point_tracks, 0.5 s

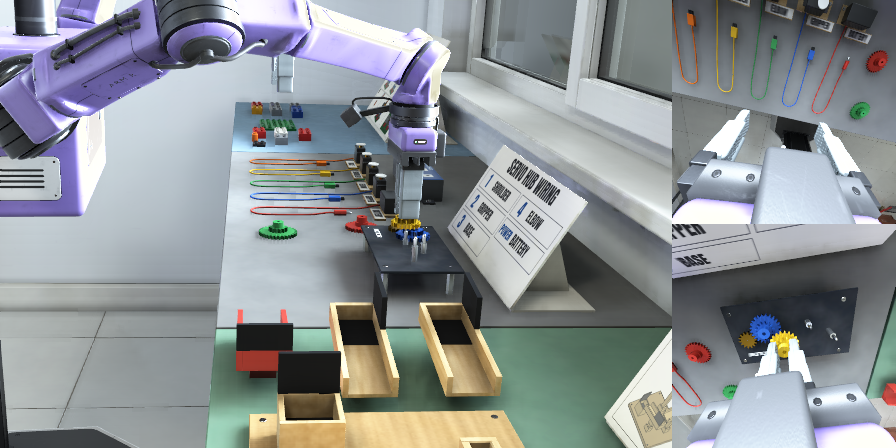R 103 -23 1214, -4 96 29, 15 30 -94, 17. L -101 -267 1566, -4 96 29, 16 29 -94, 94. Base. Camera 419, 4 -96 -29
0: (411.6, 125.2, 1.179)
1: (403.1, 203.4, 1.231)
2: (408.9, 210.4, 1.197)
10: (282.4, 15.2, 1.532)
11: (284.2, 85.1, 1.513)
12: (277.9, 77.1, 1.620)
base: (0.000, 0.000, 0.000)

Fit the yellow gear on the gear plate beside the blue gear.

0: (412.2, 129.3, 1.179)
1: (405.1, 208.9, 1.223)
2: (408.3, 212.8, 1.204)
10: (282.3, 15.2, 1.532)
11: (284.1, 85.1, 1.513)
12: (277.8, 77.1, 1.620)
